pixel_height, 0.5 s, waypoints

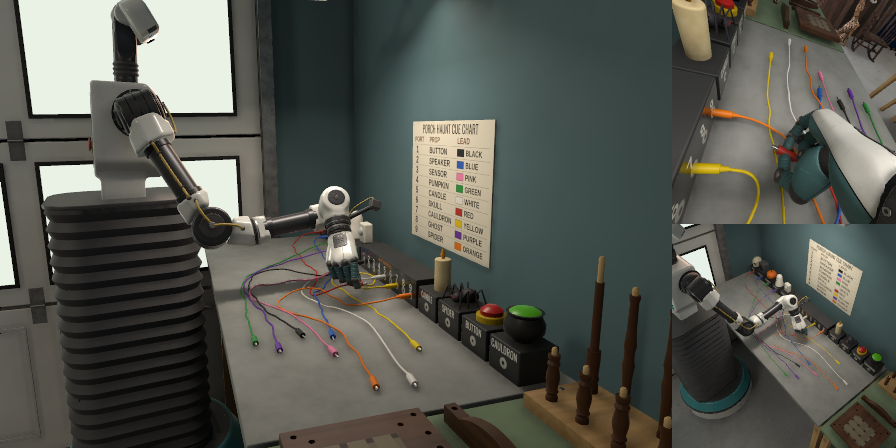R 48 385 1175, 26 96 2, -8 4 -100, 0, tips 18 40 105, 19 61 107, 6 45 63, -10 43 56, -22 42 51. Base. Camera 419, 0 19 98, 100 2 0

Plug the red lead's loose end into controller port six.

R359284023499460499500t502509494i502490495m500499501r500500500l500500500 B500500500
